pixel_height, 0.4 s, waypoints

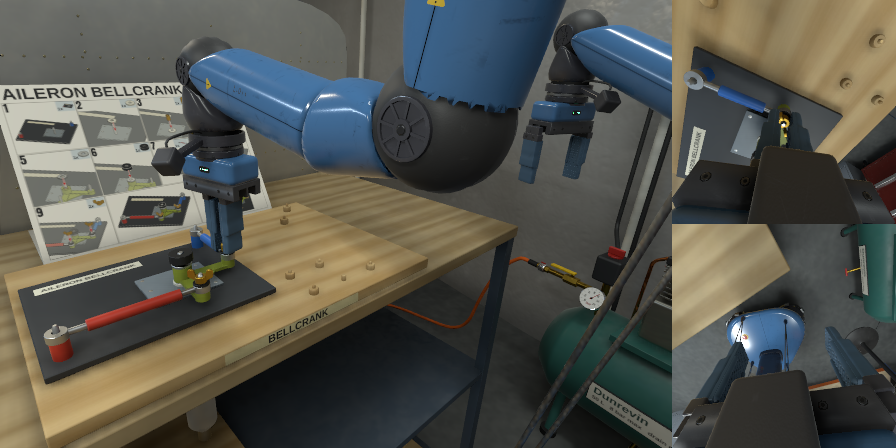R 386 177 706, 0 100 0, 94 0 35, 94. L -149 235 518, 0 100 0, 84 0 -55, 13. Camera 308, 1 37 93, 100 -2 0

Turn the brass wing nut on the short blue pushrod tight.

R549172132 L225240073500501500510
